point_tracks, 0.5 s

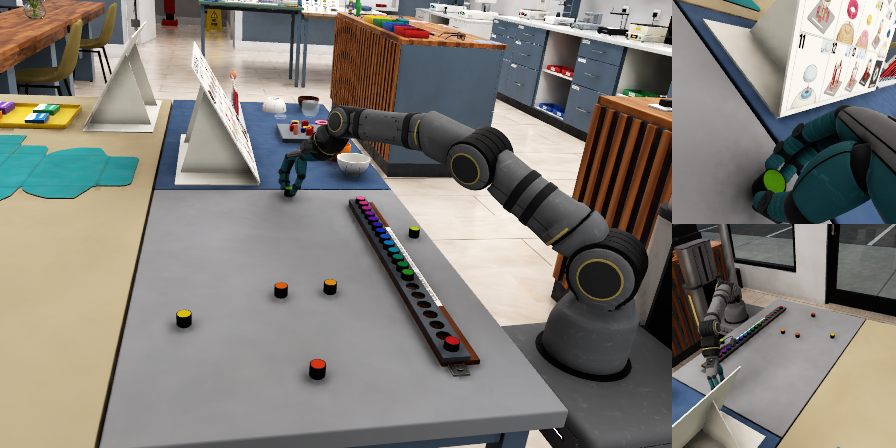R -103 -81 1323, -28 90 32, -59 -43 69, 16, tips 13 24 105, 20 53 105, 6 52 105. Base. Camera 1280, 7 -92 -40
0: (303.1, 135.4, 1.284)
1: (293.0, 189.9, 1.310)
2: (284.4, 183.6, 1.335)
3: (0.013, 0.024, 0.105)
4: (0.020, 0.053, 0.105)
5: (0.006, 0.052, 0.105)
base: (0.000, 0.000, 0.000)

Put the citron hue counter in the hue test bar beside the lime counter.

0: (313.8, 123.9, 1.238)
1: (302.4, 179.7, 1.267)
2: (296.3, 176.4, 1.279)
3: (0.014, 0.036, 0.102)
4: (0.020, 0.048, 0.104)
5: (0.005, 0.047, 0.104)
